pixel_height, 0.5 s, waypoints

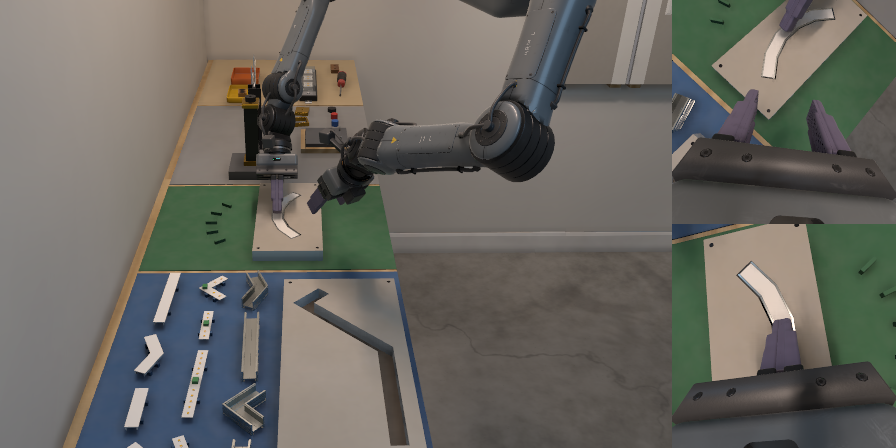R -122 801 1524, 3 76 -65, -100 0 -4, 0. L -6 709 1380, -38 77 51, 80 0 60, 60. Base. Camera 845, 1 48 87, 100 -2 0

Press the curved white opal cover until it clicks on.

R285167131501500500549 L326200137 B500500500
